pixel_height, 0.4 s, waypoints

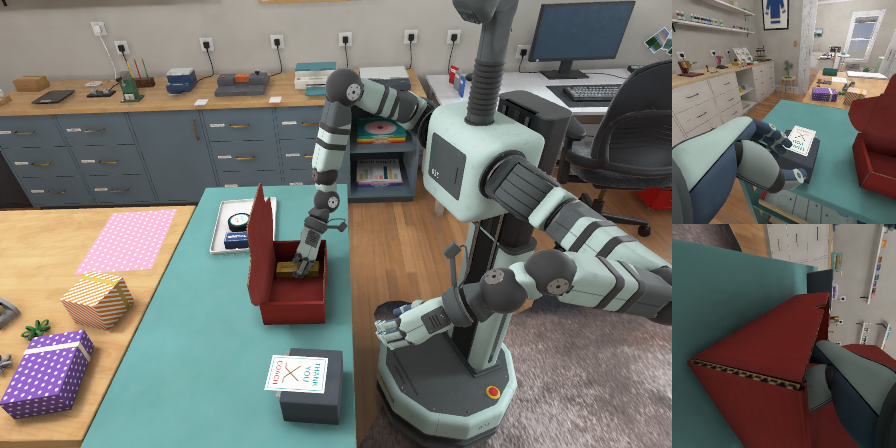R -132 764 811, -55 84 0, 1 0 -100, 35, tips 12 14 105, 20 62 106, 5 62 105, -8 36 47. L 75 578 475, -50 67 55, 74 0 67, 32, tips 12 -17 105, 18 -61 105, 3 -62 105, -10 -62 102. Base. Camera 788, -2 60 80, 100 4 0

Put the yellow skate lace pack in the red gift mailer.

R297268021500500500486t500504500i500498500m500498500r500500500 L389318210500500500500t500500500i500500501m500500499r500500500 B500500500
